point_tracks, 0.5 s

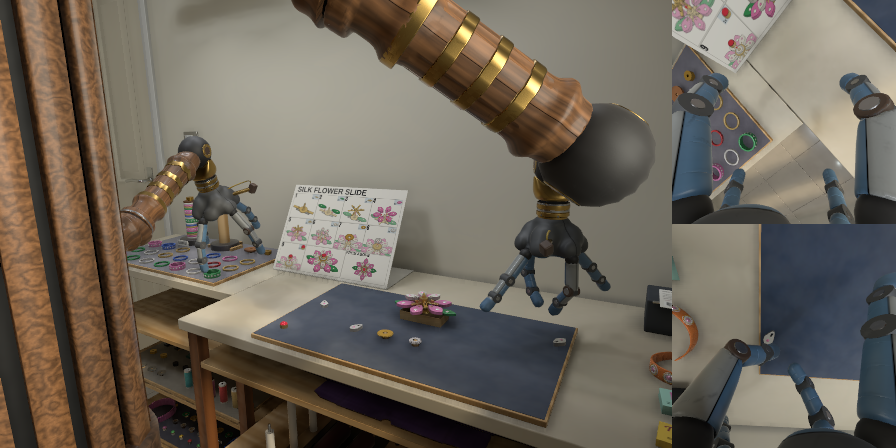R 430 161 941, 3 98 22, -28 -20 94, 24, tips 0 -22 179, 142 0 161, 0 22 179, -146 0 158. L -297 57 1305, 22 85 48, 83 9 -55, 195, tips 0 110 179, 110 0 179, 0 -110 179, -110 0 179. Base. Camera 470, -4 -98 -21
0: (549.4, 245.0, 0.915)
1: (553.1, 305.5, 0.921)
2: (537.9, 297.8, 0.962)
3: (0.000, -0.022, 0.179)
4: (0.142, 0.000, 0.161)
5: (0.000, 0.022, 0.179)
6: (-0.146, 0.000, 0.158)
10: (215.9, 206.5, 1.248)
11: (258.6, 247.7, 1.246)
12: (204.8, 238.9, 1.364)
13: (0.000, 0.110, 0.179)
14: (0.110, 0.000, 0.179)
15: (0.000, -0.110, 0.179)
16: (-0.110, 0.000, 0.179)
base: (0.000, 0.000, 0.000)

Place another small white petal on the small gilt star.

0: (565.3, 265.4, 0.906)
1: (569.1, 326.5, 0.911)
2: (552.9, 317.9, 0.952)
3: (0.000, -0.021, 0.179)
4: (0.145, 0.000, 0.158)
5: (0.000, 0.021, 0.179)
6: (-0.147, 0.000, 0.157)
10: (215.9, 206.5, 1.248)
11: (258.6, 247.8, 1.246)
12: (204.8, 239.0, 1.364)
